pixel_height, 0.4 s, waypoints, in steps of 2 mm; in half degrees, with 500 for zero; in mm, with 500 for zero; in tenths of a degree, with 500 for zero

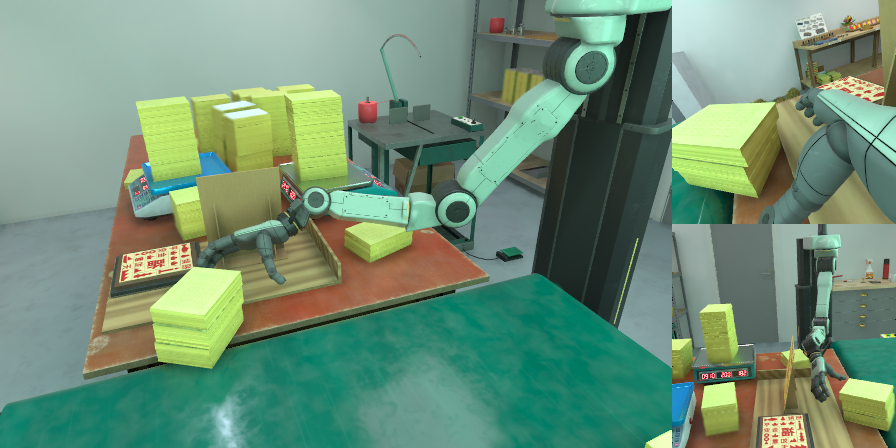R -249 581 916, -26 63 -73, -96 -9 26, 115, tips 20 -43 126, 27 155 126, 5 155 127, -16 149 127. Base. Camera 1439, -2 44 90, 100 4 0

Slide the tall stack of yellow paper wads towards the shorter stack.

R228284426497496501500t499509509i500491509m500491509r500497506 B500500500
